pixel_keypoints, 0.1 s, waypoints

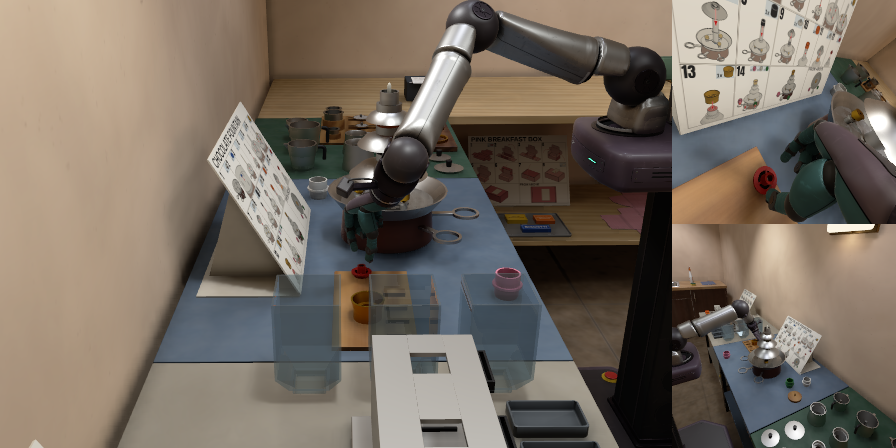R 48 49 1375, 1 92 39, -50 -33 80, 23, tips 15 20 124, 15 73 125, 6 43 74, -10 40 66, -21 39 60. Base. Camera 642, -1 -92 -39

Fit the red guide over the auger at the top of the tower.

R524456503529549505519539500t500506500i500495500m500500500r500500500l500501500 B500500500
